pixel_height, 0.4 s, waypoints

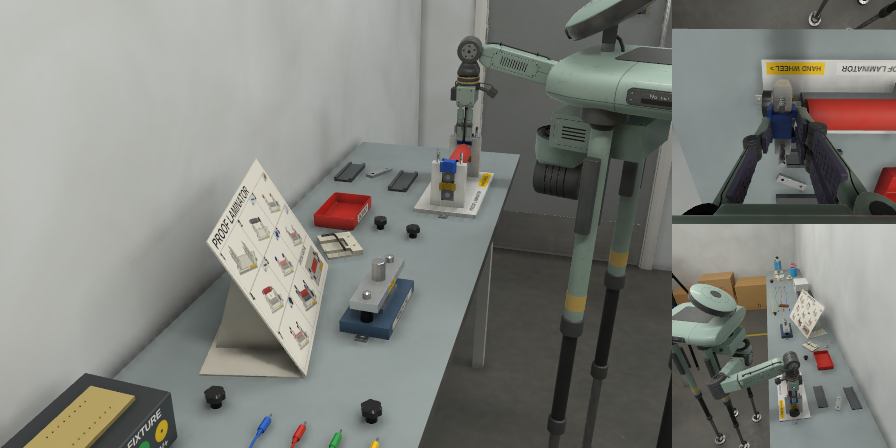R 371 589 1961, 0 100 0, -34 0 -94, 28. Base. Camera 735, -1 41 91, 100 3 0

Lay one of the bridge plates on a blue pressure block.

R464132147500500500514 B500500500
